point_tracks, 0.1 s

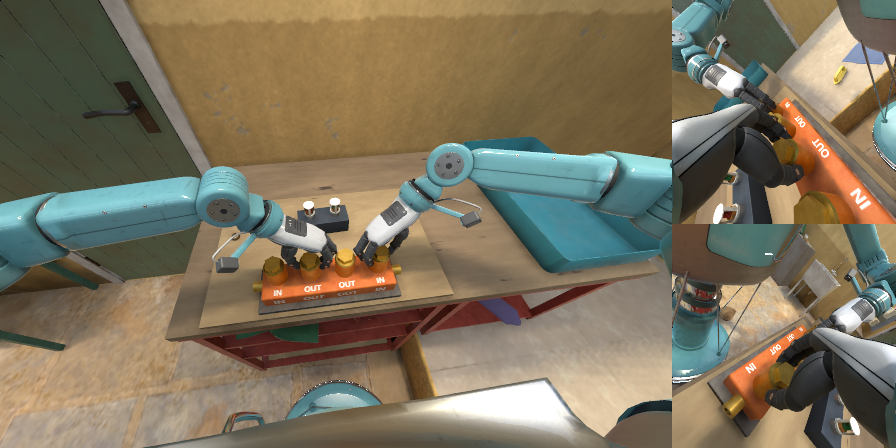R 95 66 488, 1 63 78, -92 30 -24, 38, tips 14 20 124, 24 73 126, 6 73 126. L -55 83 475, 0 61 79, -99 9 -7, 38, tips 16 -20 124, 23 -73 125, 6 -73 125. Base. Head -8 51. Camera 535, 0 -63 -78
0: (388.6, 217.8, 0.395)
1: (390.3, 248.9, 0.495)
2: (366.9, 257.9, 0.481)
3: (0.014, 0.020, 0.124)
4: (0.024, 0.073, 0.126)
5: (0.006, 0.073, 0.126)
10: (302.6, 228.5, 0.380)
11: (295.3, 263.3, 0.474)
12: (322.6, 260.6, 0.477)
13: (0.016, -0.020, 0.124)
14: (0.023, -0.073, 0.125)
15: (0.006, -0.073, 0.125)
base: (0.000, 0.000, 0.000)
head: (-0.132, 0.893)

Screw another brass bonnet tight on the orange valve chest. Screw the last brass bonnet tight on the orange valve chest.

0: (388.8, 217.7, 0.395)
1: (388.8, 253.2, 0.488)
2: (368.8, 253.5, 0.488)
3: (0.016, 0.029, 0.123)
4: (0.023, 0.069, 0.125)
5: (0.007, 0.068, 0.124)
10: (302.5, 227.9, 0.381)
11: (299.9, 259.1, 0.480)
12: (319.1, 264.0, 0.472)
13: (0.016, -0.034, 0.121)
14: (0.023, -0.067, 0.124)
15: (0.006, -0.067, 0.123)
head: (-0.131, 0.892)
